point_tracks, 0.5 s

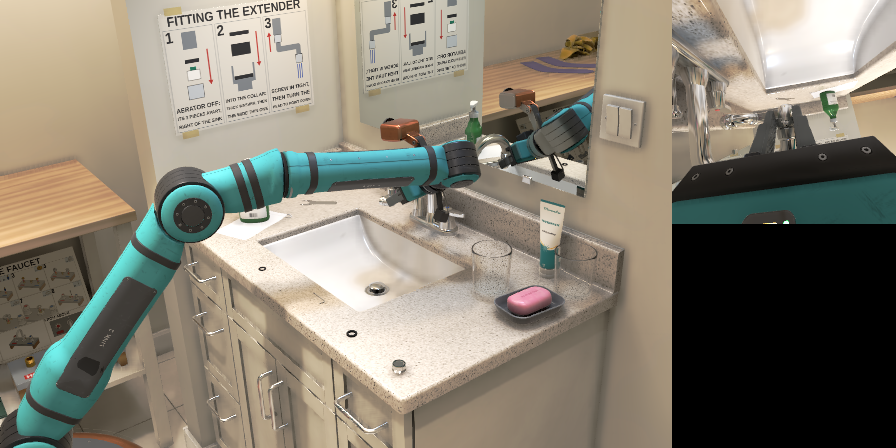R 141 -58 1652, -49 29 82, -76 31 -57, 23. Base. Camera 733, -6 -91 -41
0: (426.8, 180.2, 1.553)
1: (402.4, 195.2, 1.664)
2: (389.1, 200.7, 1.640)
base: (0.000, 0.000, 0.000)

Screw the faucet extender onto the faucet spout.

0: (426.7, 179.6, 1.554)
1: (404.7, 194.0, 1.669)
2: (386.5, 201.3, 1.635)
